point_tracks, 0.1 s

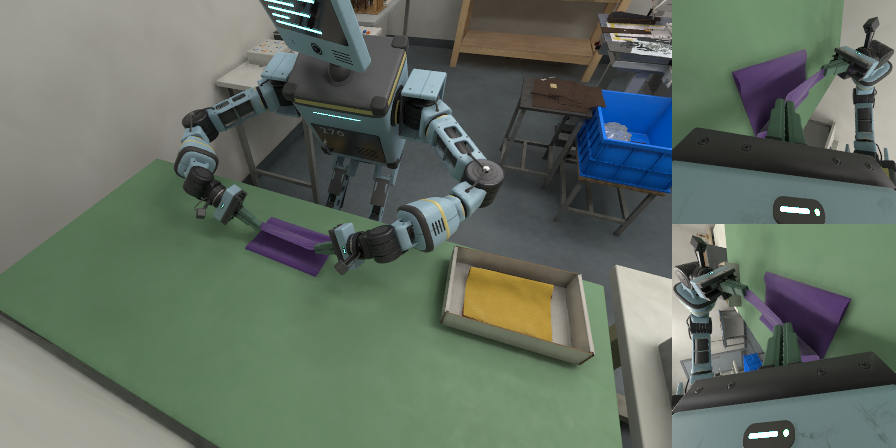R -236 1 943, 80 60 8, -55 66 52, 2. L -44 68 870, -75 10 66, -31 -93 -21, 2. Base. Camera 751, -5 -68 -73
0: (222.4, 199.0, 0.933)
1: (257.2, 221.0, 0.937)
2: (254.1, 225.8, 0.948)
10: (353.0, 245.1, 0.791)
11: (317.6, 244.0, 0.868)
12: (320.1, 251.2, 0.872)
base: (0.000, 0.000, 0.000)

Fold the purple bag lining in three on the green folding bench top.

0: (222.1, 207.0, 0.932)
1: (255.7, 231.4, 0.945)
2: (253.1, 234.4, 0.959)
10: (348.5, 252.7, 0.794)
11: (315.4, 254.8, 0.875)
12: (319.2, 260.5, 0.881)
